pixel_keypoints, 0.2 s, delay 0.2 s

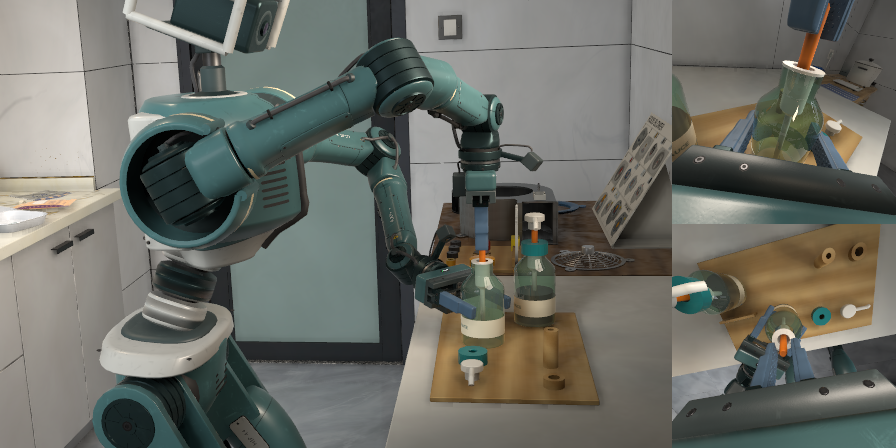R 239 28 1540, 5 98 21, -15 22 -96, 20. L 250 136 1556, 58 30 -76, -81 16 -56, 69. Base. Camera 557, -5 -97 -22

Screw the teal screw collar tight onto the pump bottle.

R640389485638490498646506472 L601583500630628501666612499
